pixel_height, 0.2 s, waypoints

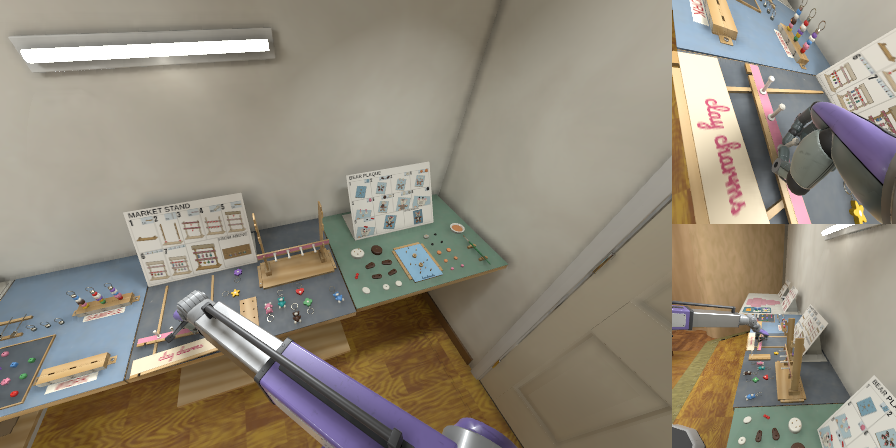R -491 866 426, 4 100 -5, -84 6 53, 0, tips 18 38 103, 20 54 101, 7 33 72, -8 29 65, -17 31 58. Base. Camera 877, 0 67 74, 100 0 0

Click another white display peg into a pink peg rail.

R192329003500500500500t500504498i501496499m500500498r500500498l501500499
